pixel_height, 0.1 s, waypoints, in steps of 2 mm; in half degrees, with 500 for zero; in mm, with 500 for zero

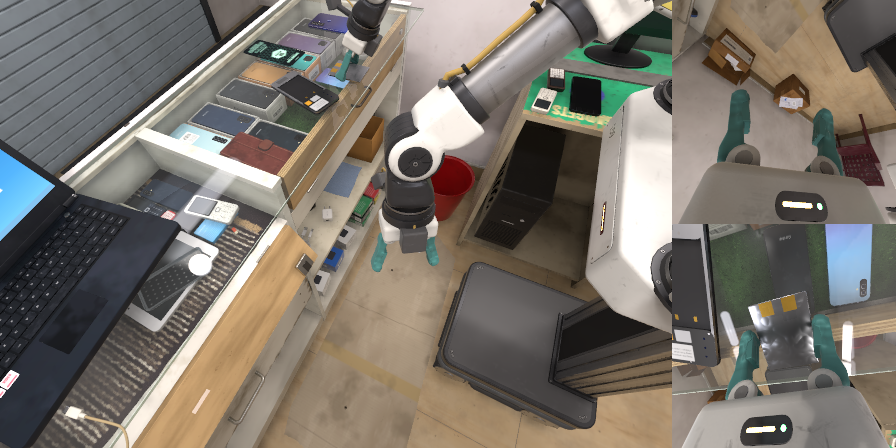R -4 432 716, -35 92 16, 43 0 90, 59. L 73 453 219, 2 96 -27, 100 0 8, 72. Camera 1368, -6 84 54, 100 7 0

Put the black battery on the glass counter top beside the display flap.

R347065468500500500496 L404258458500500500500
